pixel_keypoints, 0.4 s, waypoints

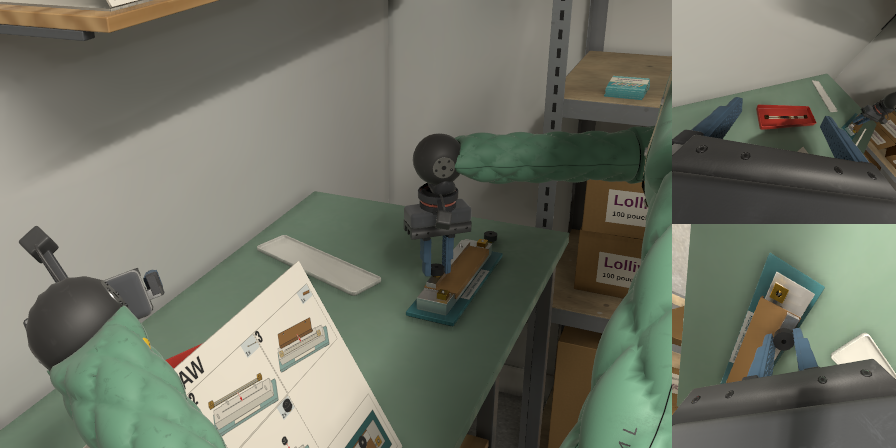R 182 78 1474, 3 90 42, -97 13 -20, 27. L -266 85 920, -19 -2 98, 92 -36 17, 110. Base. Camera 1584, -3 -91 -42

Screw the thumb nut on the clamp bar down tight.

R600472500609568488590559510 L255632499 B500500500
